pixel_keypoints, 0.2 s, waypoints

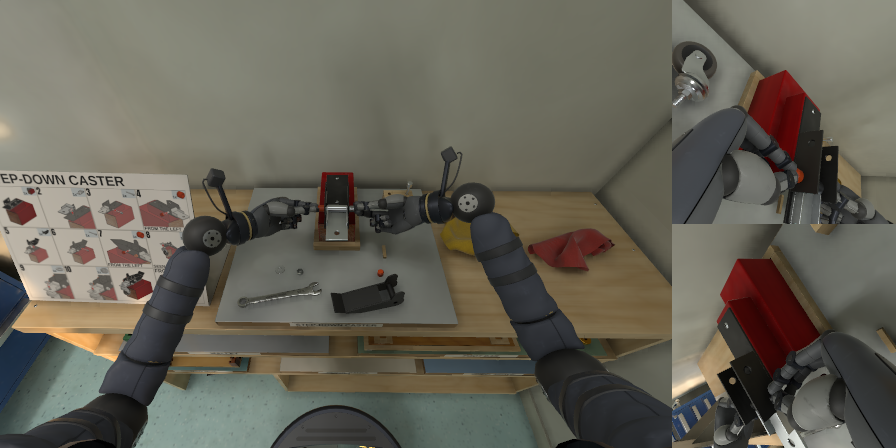R 51 -36 602, -100 -1 0, 0 17 98, 0, tips 15 44 122, 23 50 123, 6 50 121, -10 40 61, -21 39 56. L -52 -35 604, 99 -4 11, 11 34 -94, 0, tips 15 -41 124, 18 -50 125, 6 -43 68, -10 -41 61, -22 -40 55. Base. Head 0 50. Camera 606, 0 -64 -77

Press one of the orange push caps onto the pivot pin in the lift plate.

R577476502523473498523477508t502513495i498496499m499498500r500500497l501500499 L419478502475477502475473502t501491497i501508497m500500501r500500501l501500501 B500500500 E499500
